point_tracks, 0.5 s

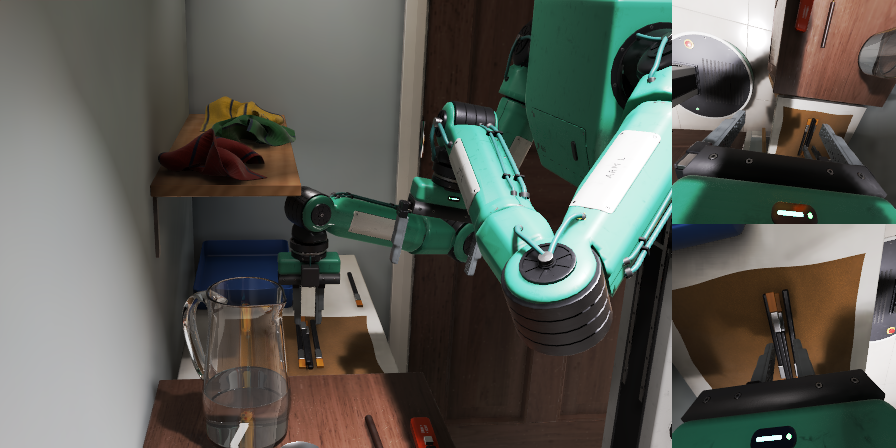R -52 172 1367, -3 95 30, 99 -1 11, 27. L 149 56 1131, -20 94 27, -97 -16 -16, 110. Base. Camera 618, 2 -96 -30
0: (307.9, 254.9, 1.331)
1: (294.3, 316.0, 1.365)
2: (319.4, 315.5, 1.370)
10: (451.0, 185.0, 1.098)
11: (391.4, 253.2, 1.121)
12: (472.1, 266.0, 1.141)
base: (0.000, 0.000, 0.000)

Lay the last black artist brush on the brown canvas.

0: (323.8, 238.2, 1.413)
1: (310.7, 296.2, 1.447)
2: (334.4, 295.8, 1.452)
10: (451.0, 184.9, 1.099)
11: (391.4, 253.0, 1.121)
12: (472.1, 266.0, 1.141)
